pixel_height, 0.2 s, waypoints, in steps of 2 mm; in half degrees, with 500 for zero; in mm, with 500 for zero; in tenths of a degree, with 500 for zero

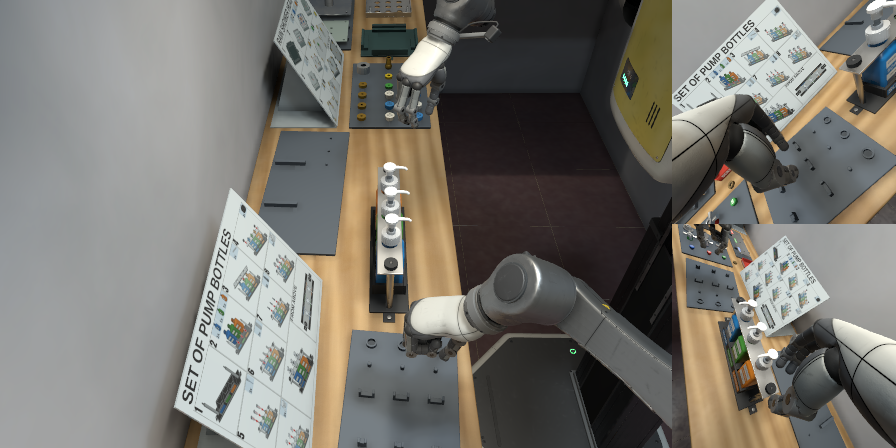R 148 640 959, 0 100 0, -76 0 -65, 38, tips 14 23 134, 26 77 135, 7 78 135, -11 44 71. L 119 747 473, 0 100 0, 95 0 -30, 12, tips 15 -31 134, 16 -71 136, 7 -47 80, -11 -44 71. Base. Camera 1760, -3 70 71, 100 4 0

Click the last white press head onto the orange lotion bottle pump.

done
